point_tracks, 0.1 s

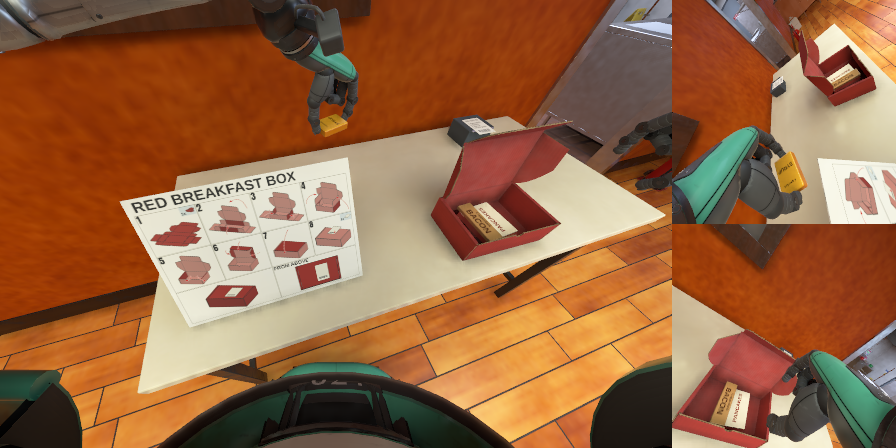R 467 -93 348, -2 34 94, -10 -94 34, 32, tips 15 15 125, 15 79 125, 6 44 74, -10 40 66, -22 39 60. L -8 -193 420, -10 53 84, -78 49 -40, 33, tips 16 -13 124, 15 -77 125, 6 -45 63, -10 -42 56, -22 -41 51. Base. Head 0 48. Camera 1348, 0 -62 -79
0: (781.9, 95.4, 0.235)
1: (645.0, 177.7, 0.339)
2: (626.5, 149.4, 0.357)
3: (0.015, 0.015, 0.125)
4: (0.015, 0.079, 0.125)
5: (0.006, 0.044, 0.074)
6: (-0.010, 0.040, 0.066)
7: (-0.022, 0.039, 0.060)
10: (337.6, 43.1, 0.319)
11: (319.1, 124.5, 0.410)
12: (341.3, 116.0, 0.431)
13: (0.016, -0.013, 0.124)
14: (0.015, -0.077, 0.125)
15: (0.006, -0.045, 0.063)
16: (-0.010, -0.042, 0.056)
17: (-0.022, -0.041, 0.051)
base: (0.000, 0.000, 0.000)
head: (0.001, 0.836)

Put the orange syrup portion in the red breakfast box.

0: (781.7, 95.9, 0.235)
1: (644.8, 177.9, 0.339)
2: (626.4, 149.7, 0.357)
3: (0.015, 0.014, 0.125)
5: (0.007, 0.044, 0.074)
7: (-0.021, 0.039, 0.060)
10: (374.2, 54.3, 0.305)
11: (349.8, 134.5, 0.399)
12: (364.9, 127.6, 0.414)
13: (0.017, -0.033, 0.121)
14: (0.017, -0.058, 0.121)
15: (0.006, -0.044, 0.063)
16: (-0.011, -0.043, 0.056)
17: (-0.021, -0.041, 0.051)
